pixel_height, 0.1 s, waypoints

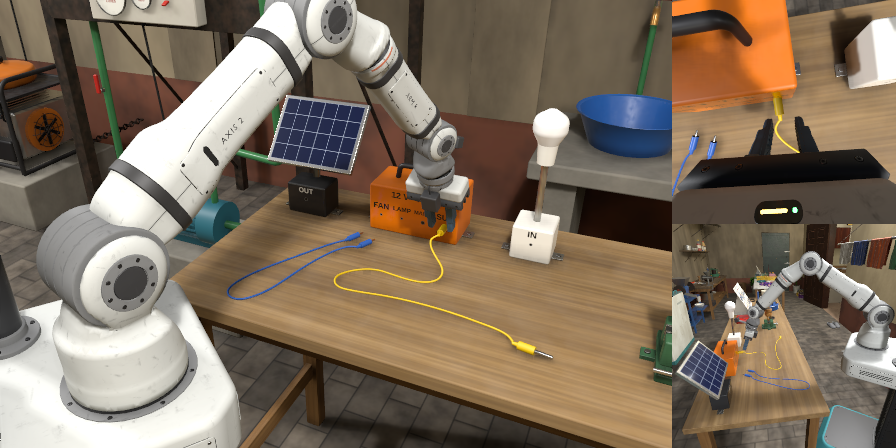R 198 601 1101, 18 94 30, 87 0 -50, 30. Base. Camera 675, -1 48 88, 100 2 0

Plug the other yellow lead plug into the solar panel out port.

R450228085500528500500 B500500500
